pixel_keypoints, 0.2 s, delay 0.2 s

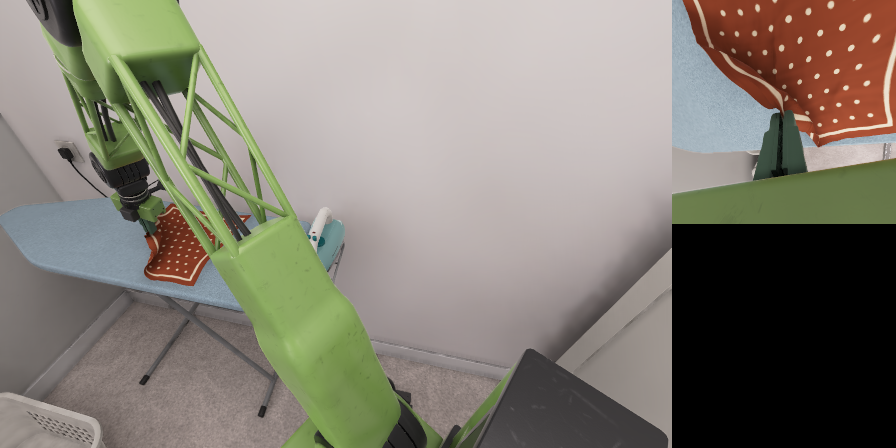R -537 24 842, -17 67 73, 96 29 -5, 2. Base. Camera 1512, 0 -78 -63

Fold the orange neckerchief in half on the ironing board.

R329482489338521493342523494 B500500500
